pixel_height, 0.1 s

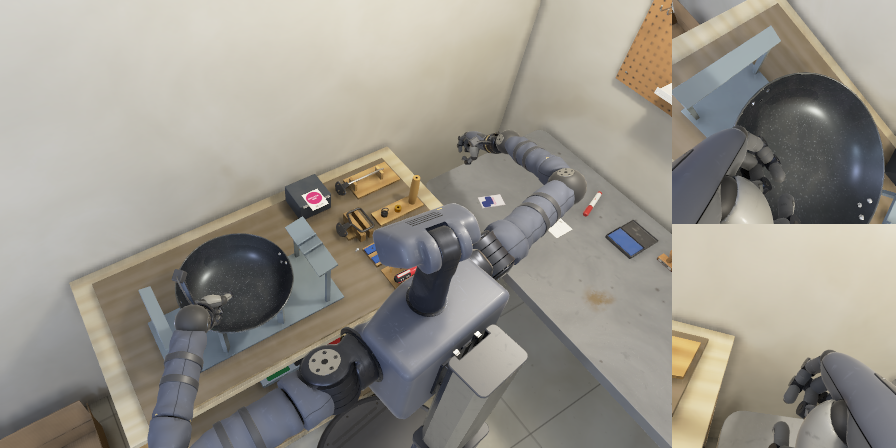R 444 1310 1333, -29 96 6, -23 -13 97, 10, tips 17 29 106, 18 65 108, 6 43 75, -10 40 66, -21 39 59. L -249 1196 714, 57 48 67, 72 -68 -13, 5, tips 18 -33 106, 18 -62 108, 7 -44 74, -10 -40 66, -21 -39 59. Base. Camera 1478, 1 78 62, 100 -2 0

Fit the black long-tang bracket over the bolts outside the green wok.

R443160142498494501501t500501499i500500499m500500500r500500500l500500500 L225296282i500500500m500500500r500500500l500500500 B500500500
